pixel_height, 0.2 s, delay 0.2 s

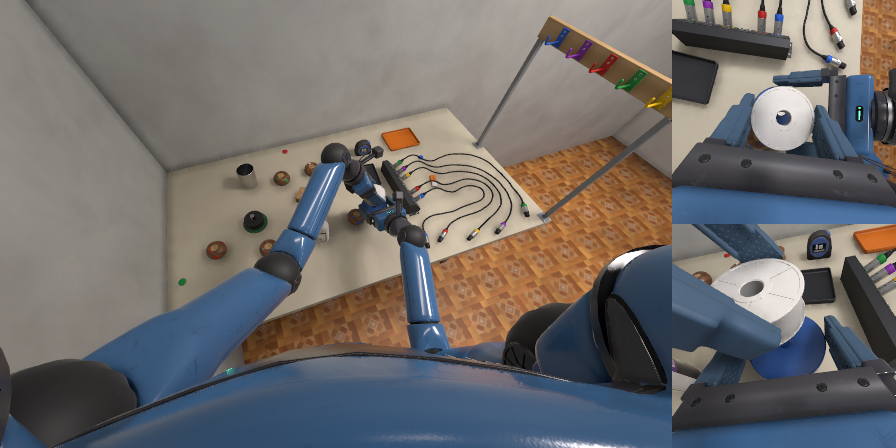R 134 713 512, -32 45 83, 93 -1 36, 92. L 125 645 512, 57 81 15, 27 -1 -96, 68. Base. Camera 831, 0 85 52, 100 0 0

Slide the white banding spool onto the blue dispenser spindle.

R374204119500500500486 L377192177500500500487 B500500500
